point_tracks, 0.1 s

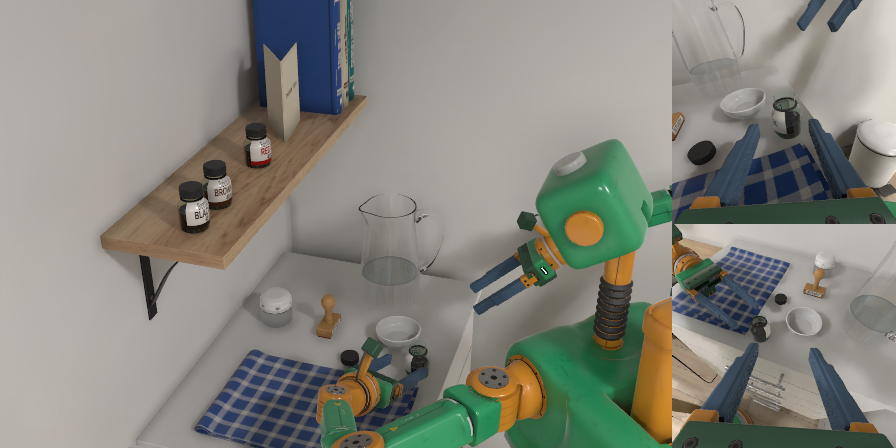R 255 129 1584, -77 54 33, 5 -47 88, 60. L 117 249 1554, 53 -13 84, 83 27 -48, 58. Camera 1021, -2 -87 -49
0: (535.7, 259.7, 1.544)
1: (480.7, 307.9, 1.549)
2: (476.4, 283.5, 1.619)
10: (368.1, 385.4, 1.453)
11: (421.8, 374.1, 1.535)
12: (383.0, 358.4, 1.572)

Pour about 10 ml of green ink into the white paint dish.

0: (535.7, 259.7, 1.544)
1: (480.7, 308.0, 1.549)
2: (476.3, 283.5, 1.619)
10: (377.5, 385.6, 1.473)
11: (430.0, 374.6, 1.555)
12: (391.4, 359.1, 1.592)
